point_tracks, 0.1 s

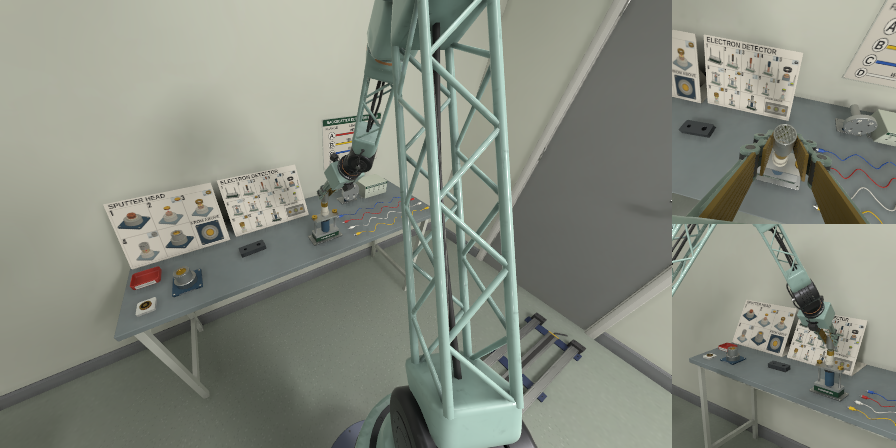R -48 -142 1026, -39 24 89, 82 -35 46, 38. Base. Camera 776, 0 -80 -61
0: (334.8, 181.3, 0.919)
1: (319.2, 193.8, 1.012)
2: (329.9, 190.2, 1.039)
base: (0.000, 0.000, 0.000)

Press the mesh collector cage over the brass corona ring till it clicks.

0: (334.7, 181.3, 0.919)
1: (320.0, 193.5, 1.015)
2: (329.0, 190.5, 1.037)
